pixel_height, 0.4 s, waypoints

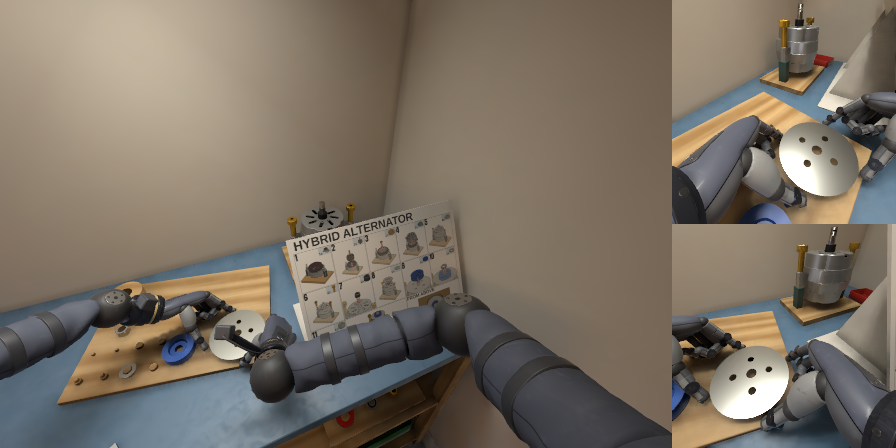R -182 591 333, -56 81 20, 34 0 94, 64, tips 15 -7 125, 15 100 125, 6 44 74, -10 40 66, -21 39 60. L -286 591 371, 56 81 -20, -33 0 -94, 62, tips 15 6 124, 15 -97 126, 6 -44 74, -10 -40 66, -22 -39 60. Base. Camera 617, 0 60 80, 100 0 0

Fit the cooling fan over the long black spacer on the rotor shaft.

R257339026500500500485t500511500i500492500m500500501r500501500l500500500 L218324026500500500489t500491500i500506499m500500499r500500500l500500500 B500500500
